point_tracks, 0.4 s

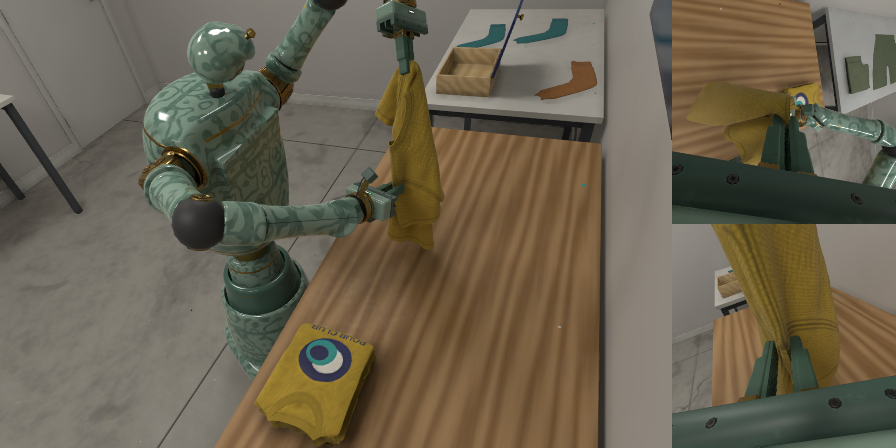R 142 -86 1069, 67 -36 65, 74 36 -57, 15. L 146 -322 929, 10 99 5, -74 11 -67, 2. Base. Camera 947, -13 -74 -66
0: (362.7, 203.6, 0.992)
1: (388.7, 184.8, 1.079)
2: (400.6, 189.5, 1.059)
10: (400.2, 8.6, 0.923)
11: (402.1, 66.9, 0.922)
12: (408.9, 68.2, 0.937)
base: (0.000, 0.000, 0.000)

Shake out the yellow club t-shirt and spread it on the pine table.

0: (364.8, 203.4, 0.991)
1: (393.0, 185.6, 1.075)
2: (400.1, 188.4, 1.063)
10: (400.1, 8.5, 0.923)
11: (402.5, 66.9, 0.922)
12: (408.5, 68.1, 0.936)
